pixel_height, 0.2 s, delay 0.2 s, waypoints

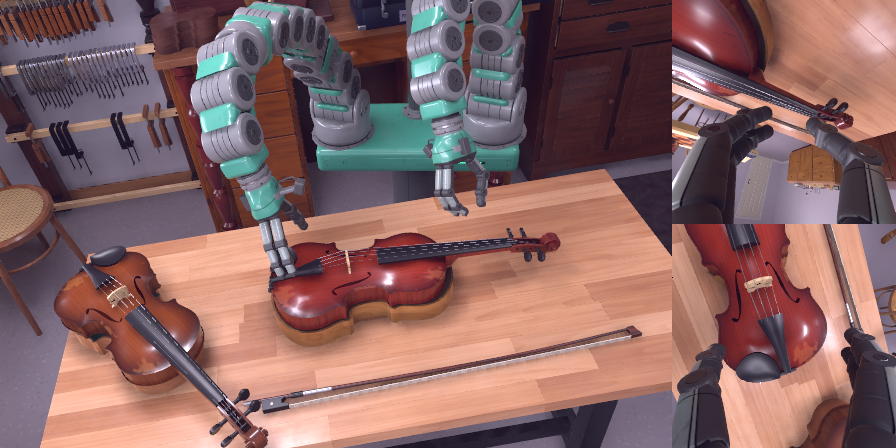R -165 796 819, 31 93 -19, -14 -15 -98, 126, tips 0 -75 145, 12 74 147, -12 73 147. L 174 804 906, 19 84 -50, 84 13 53, 37, tips 0 34 146, 12 -21 147, -12 -19 147. Camera 969, -7 67 74, 99 11 0

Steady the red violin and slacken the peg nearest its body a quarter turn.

R350240163505475499500t500501500i500500500m500500500 L494202144488535484476t500483499i500509499m500507499
